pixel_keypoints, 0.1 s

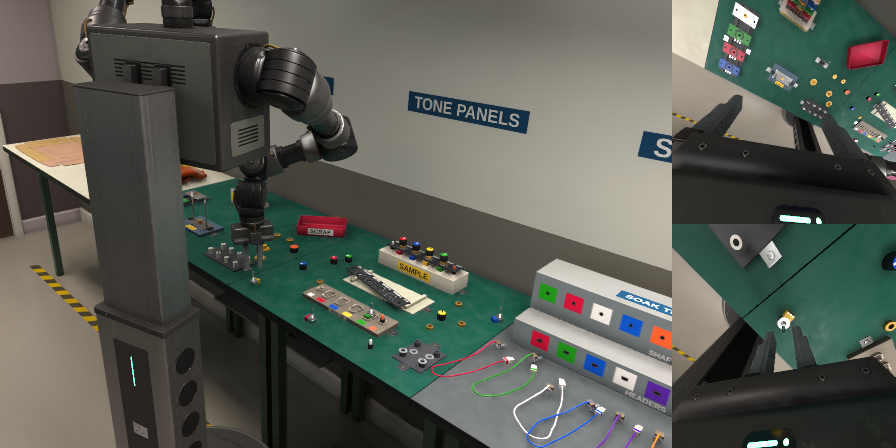R -234 112 1583, -3 92 38, 93 -11 34, 24. L -438 -492 1843, -3 92 38, 88 20 -43, 110. Base. Camera 778, 3 -92 -38

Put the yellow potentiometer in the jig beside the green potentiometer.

R416500500409560500424557500 L365219500 B500500500
